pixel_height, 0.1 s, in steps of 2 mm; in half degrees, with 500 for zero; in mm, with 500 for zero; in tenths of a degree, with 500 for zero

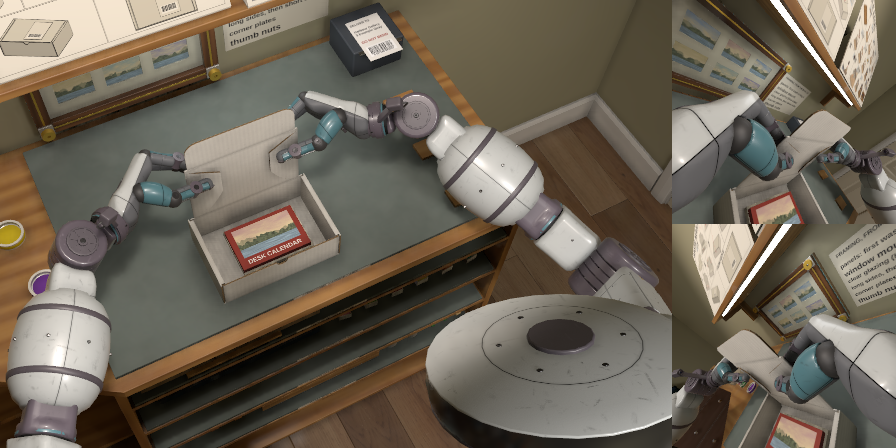R -63 1259 922, -74 29 -60, -64 -4 77, 2, tips 22 42 152, 27 66 153, 7 64 153. L -195 1254 856, 92 28 28, 28 6 -96, 1, tips 22 -41 152, 25 -63 153, 5 -62 153. Base. Camera 2261, 3 85 52, 100 -3 0

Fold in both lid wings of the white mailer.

R279147501500500500498t500501500i501500500m499500500 L200176503500500500499t501499500i501500500m501500500 B500500500
